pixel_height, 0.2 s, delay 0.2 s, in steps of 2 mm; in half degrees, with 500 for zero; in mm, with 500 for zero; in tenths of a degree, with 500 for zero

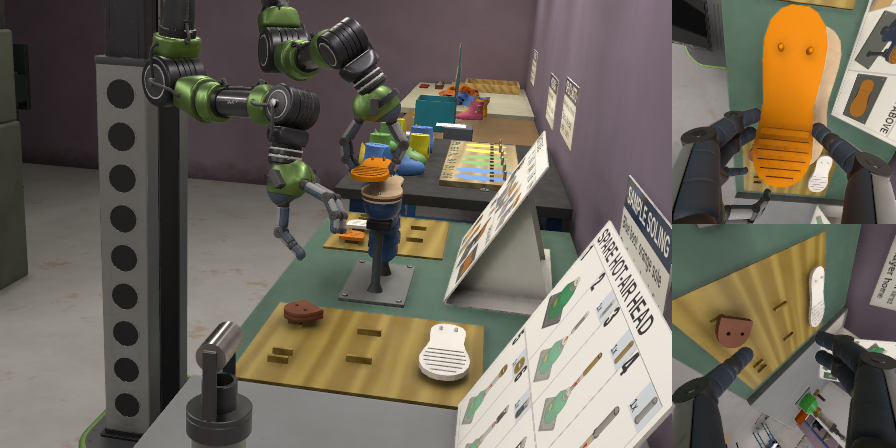R -11 394 1312, 47 73 -50, 72 -65 -26, 68, tips 0 -43 145, 12 42 147, -12 42 147. L 85 304 1513, -1 100 1, 98 1 -17, 56, tips 0 38 145, 12 -32 147, -12 -37 146. Base. Camera 1305, 1 27 96, 100 -5 0

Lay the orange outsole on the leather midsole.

R309246448485473524501t500500500i500500500m500501500 L371165500500500500485t500494500i500506499m500505499 B500500500
